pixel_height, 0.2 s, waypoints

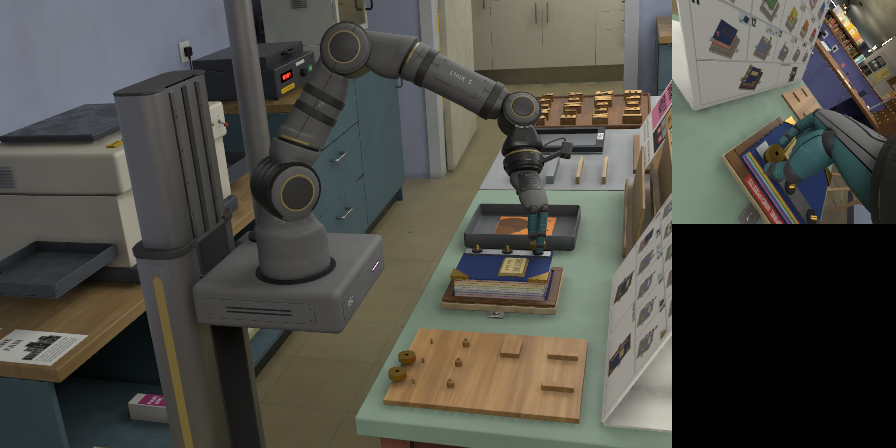R 277 513 1243, 0 100 0, -10 0 -99, 19, tips 12 18 105, 13 61 105, 5 37 58. Base. Camera 588, -3 34 94, 99 10 0

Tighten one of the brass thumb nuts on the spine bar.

R535241075500427500499t500501500i500499500m500500504 B500500500
